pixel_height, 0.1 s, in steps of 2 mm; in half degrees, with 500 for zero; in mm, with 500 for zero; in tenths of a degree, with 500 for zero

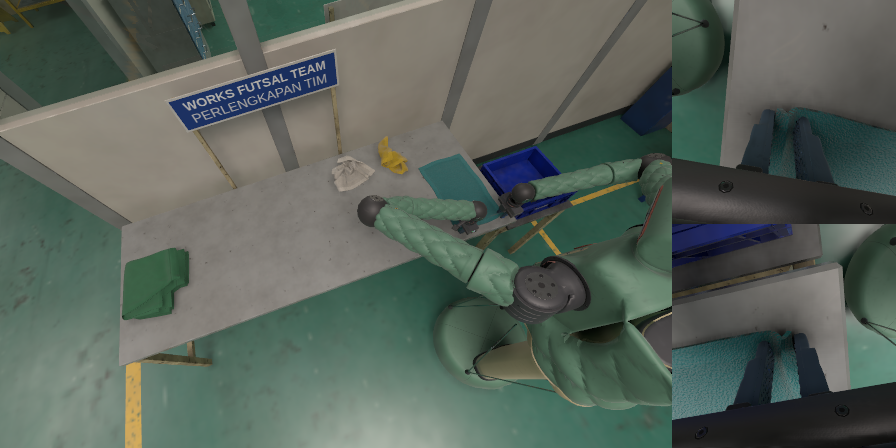R 709 1345 724, -3 100 7, 33 7 -94, 21. L 495 1345 647, -2 100 8, -33 -8 94, 19. Base. Camera 2160, -8 88 46, 100 9 0

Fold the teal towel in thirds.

R500213406500500500490 L459228406498500500490
